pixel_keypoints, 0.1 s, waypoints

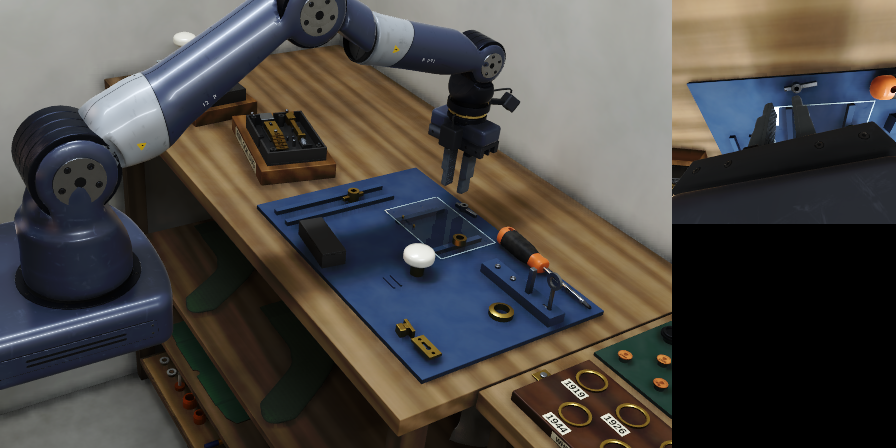R 203 -72 1453, -8 84 53, 69 43 -59, 24. Base. Camera 755, 7 -84 -53

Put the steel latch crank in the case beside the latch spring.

R639357500620444500638459499 B500500500
